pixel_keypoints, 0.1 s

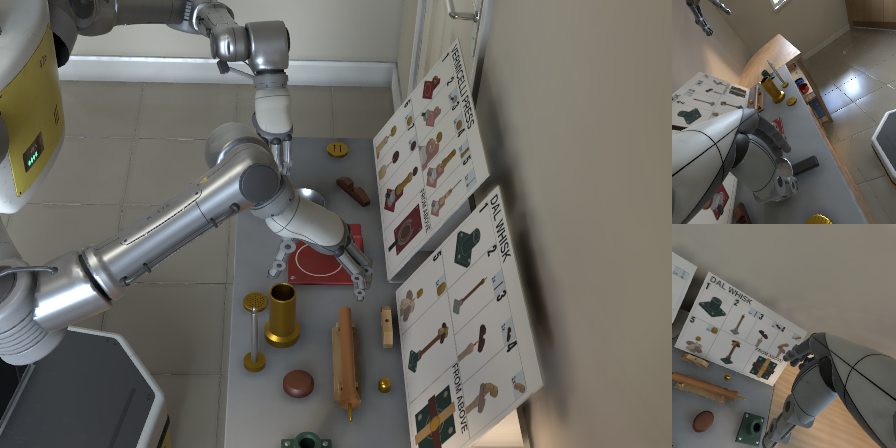R -26 71 1476, -5 73 68, 98 15 -9, 104, tips 9 -10 133, 25 112 135, 7 113 135, -11 113 131. L -132 -116 2020, -5 73 68, -20 -68 71, 37, tips 14 -23 134, 25 -76 135, 6 -77 135, -11 -78 131. Camera 1397, 5 -73 -68

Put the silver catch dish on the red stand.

R485479500438563500524584500 L425362503425419504426451502t500499500i500499501m500500500r500500500
